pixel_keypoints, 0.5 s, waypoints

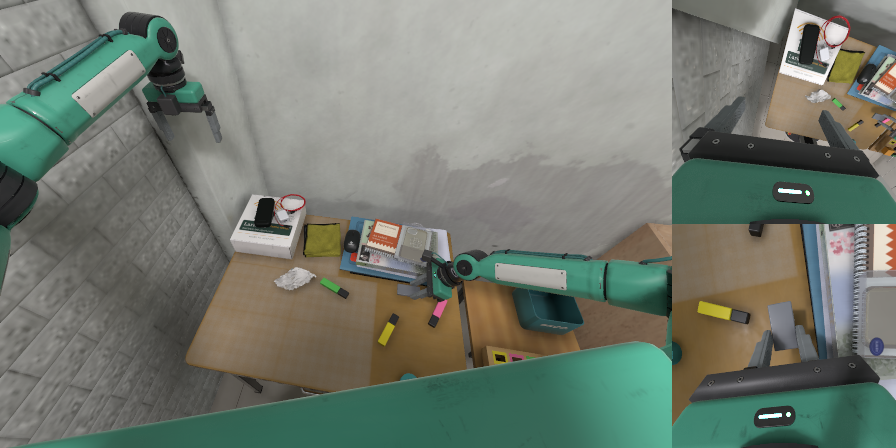R 246 204 858, -50 48 72, 18 -76 63, 35. L -349 -217 675, -1 63 78, 100 5 -3, 110. Base. Head -8 50. Camera 858, 0 -63 -77

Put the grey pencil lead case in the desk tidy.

R640585422624625438616604432 L336292500 B500500500
